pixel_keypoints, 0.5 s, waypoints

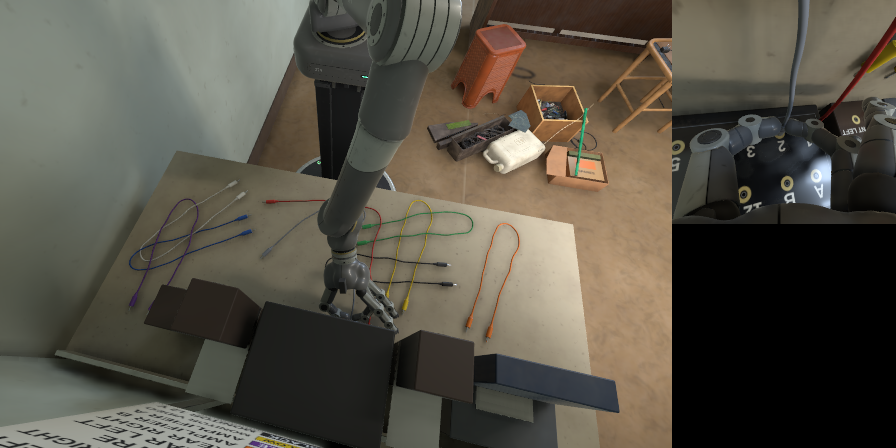R 41 247 796, 11 94 33, 98 -5 -20, 3, tips 0 -16 158, 30 107 170, 0 10 160, -30 106 171. Base. Camera 863, 0 -43 -90

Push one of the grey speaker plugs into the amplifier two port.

R510583497512644496518644498t500515491i500492505m500480487r500494504 B500500500
